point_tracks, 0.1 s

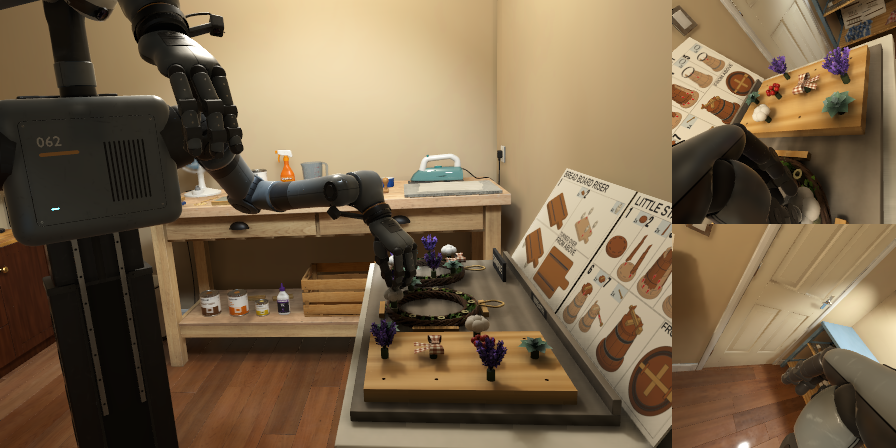R -154 -97 584, 7 97 21, 57 14 -81, 96, tips 17 -13 122, 29 106 123, 6 107 125, -18 107 121. L 123 124 1044, 7 97 23, -60 -14 79, 7, tips 17 -35 123, 25 -59 125, 6 -59 124, -13 -40 66. Base. Camera 449, -7 -97 -21
0: (192.5, 35.1, 0.558)
1: (189.4, 141.4, 0.631)
2: (224.1, 141.9, 0.537)
3: (0.017, -0.013, 0.122)
4: (0.029, 0.106, 0.123)
5: (0.006, 0.107, 0.125)
6: (-0.018, 0.107, 0.121)
10: (390.0, 226.4, 1.016)
11: (388.3, 279.6, 1.055)
12: (397.1, 282.6, 1.033)
13: (0.017, -0.035, 0.123)
14: (0.025, -0.059, 0.125)
15: (0.006, -0.059, 0.124)
16: (-0.013, -0.040, 0.066)
base: (0.000, 0.000, 0.000)

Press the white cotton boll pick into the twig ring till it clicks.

0: (192.5, 35.1, 0.558)
1: (189.5, 141.4, 0.631)
2: (224.2, 141.9, 0.537)
10: (389.3, 231.5, 1.021)
11: (388.1, 284.5, 1.058)
12: (395.8, 287.1, 1.039)
13: (0.017, -0.034, 0.123)
14: (0.025, -0.057, 0.124)
15: (0.006, -0.055, 0.124)
